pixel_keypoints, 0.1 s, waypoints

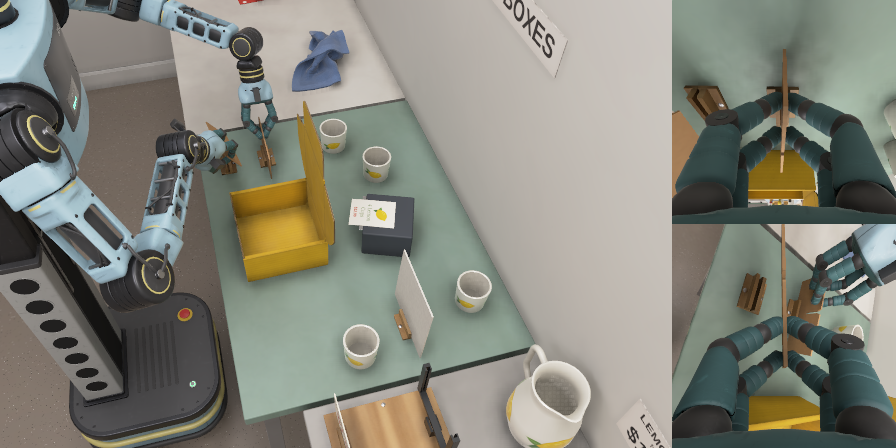R -261 -168 1399, 22 -9 97, 66 -72 -22, 0, tips 19 -5 130, 19 7 130, -19 6 130, -19 -6 130. L -190 -238 1543, 11 87 49, 96 -21 16, 0, tips 19 6 129, 19 -6 131, -19 -7 131, -19 6 131. Base. Camera 1107, 0 -63 -78

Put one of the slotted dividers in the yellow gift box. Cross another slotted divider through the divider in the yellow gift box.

R345405480382397471382384469t500519489i500469478m500470479r500530479 L417292499429359500422361500t500481488i500532478m500533477r500467476 B500500500
